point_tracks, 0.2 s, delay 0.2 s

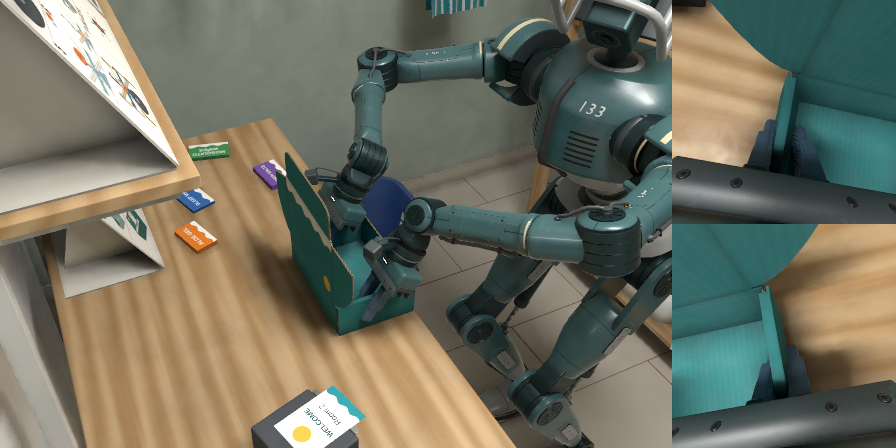R -34 41 1456, -45 80 39, -41 -58 70, 9. L 51 151 1293, -49 78 38, -39 -59 71, 22. Base. Camera 1840, -2 -77 -64
0: (345.3, 194.5, 1.409)
1: (320.9, 247.6, 1.446)
2: (315.2, 238.9, 1.467)
10: (398.6, 255.9, 1.247)
11: (358.5, 299.7, 1.308)
12: (368.5, 315.5, 1.278)
base: (0.000, 0.000, 0.000)

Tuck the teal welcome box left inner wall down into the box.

0: (345.7, 194.2, 1.410)
1: (320.2, 246.8, 1.447)
2: (314.9, 238.9, 1.465)
10: (397.6, 267.9, 1.261)
11: (361.0, 315.0, 1.315)
12: (367.8, 325.3, 1.294)
